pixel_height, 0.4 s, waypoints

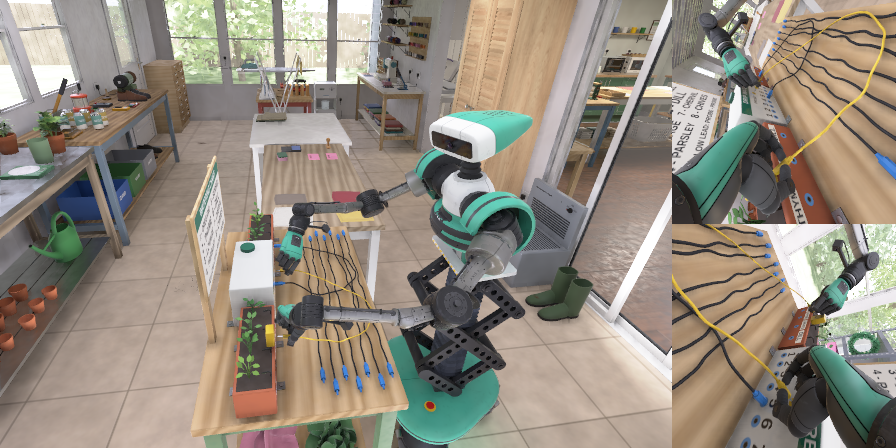R -155 769 1017, -46 88 -9, 18 0 -98, 1, tips 18 35 107, 19 56 108, 7 45 62, -10 43 56, -22 42 51. L -110 769 722, -37 93 -4, 13 1 -99, 0, tips 18 -35 106, 19 -55 108, 7 -45 62, -10 -43 55, -22 -41 51. Base. Camera 864, 1 49 87, 100 -3 0

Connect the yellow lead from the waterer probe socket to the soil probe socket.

R283271096500500500499t501508496i501493496m500500501r500500500l501500500 L286337096500500500499t500493497i501507495m500500501r500500500l501501501 B500500500
